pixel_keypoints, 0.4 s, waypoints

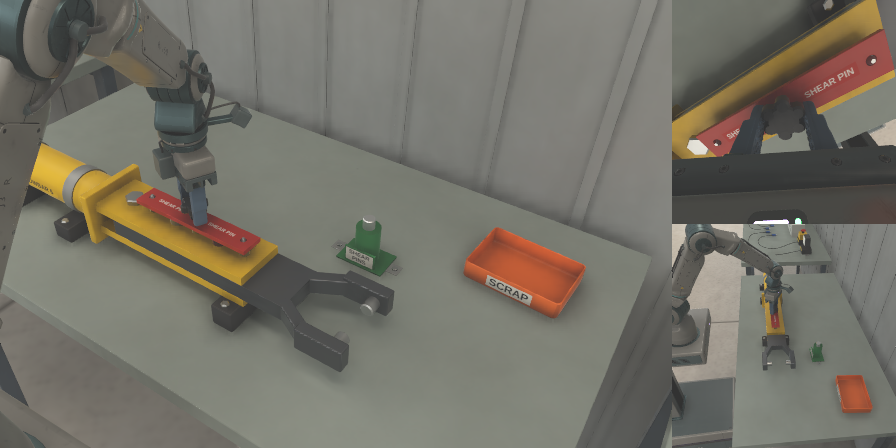R -220 -24 1003, -3 78 63, 52 55 -66, 39. Base. Camera 764, 3 -78 -63

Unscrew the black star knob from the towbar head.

R348376498349456504367494494 B500500500
